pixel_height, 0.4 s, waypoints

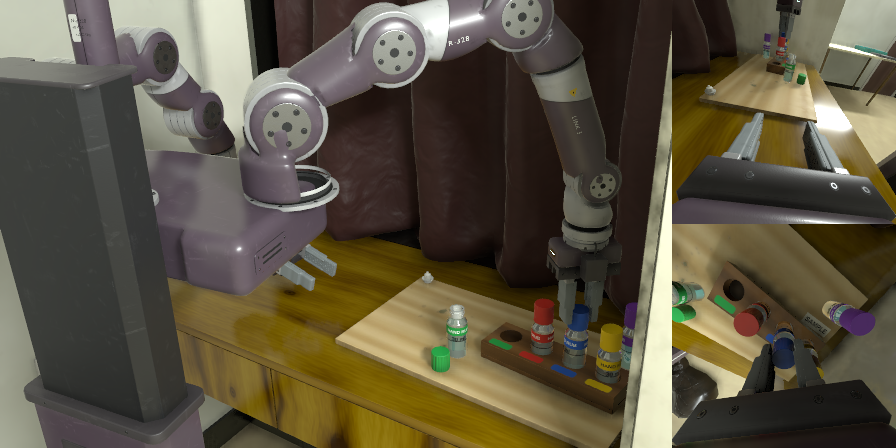R 335 634 993, -1 100 -1, 100 2 10, 29. L -76 698 1277, 76 26 -60, -62 0 -78, 57. Base. Camera 770, -3 42 91, 100 6 0

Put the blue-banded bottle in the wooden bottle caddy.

R577313132500500500494 L318274071 B500500500
